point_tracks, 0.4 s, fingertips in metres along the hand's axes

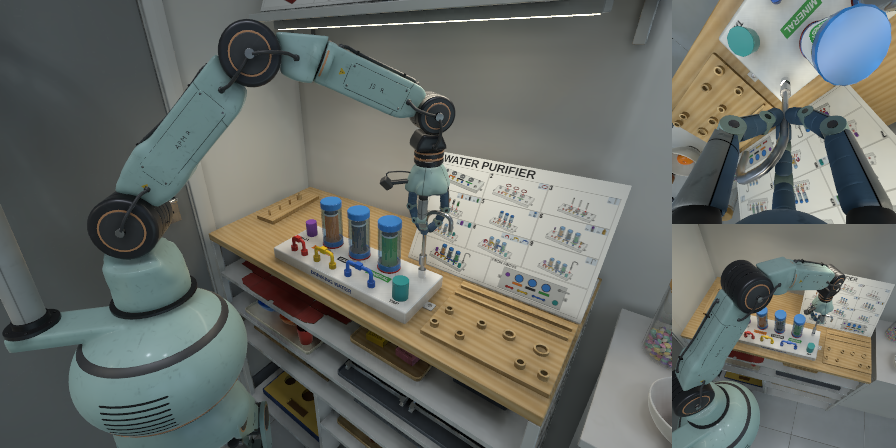R 201 6 837, 7 89 46, 40 -45 80, 4, tips 0 -9 146, 9 5 146, -9 5 146. Base. Camera 591, -5 -88 -48
0: (426.9, 175.4, 0.782)
1: (423.3, 228.1, 0.828)
2: (425.5, 223.3, 0.847)
3 thumb: (0.000, -0.009, 0.146)
4 index: (0.009, 0.005, 0.146)
5 middle: (-0.009, 0.005, 0.146)
base: (0.000, 0.000, 0.000)

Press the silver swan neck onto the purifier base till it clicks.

0: (426.6, 178.3, 0.786)
1: (422.9, 231.3, 0.829)
2: (425.5, 225.4, 0.852)
3 thumb: (0.000, 0.008, 0.135)
4 index: (-0.012, -0.008, 0.131)
5 middle: (0.012, -0.007, 0.131)
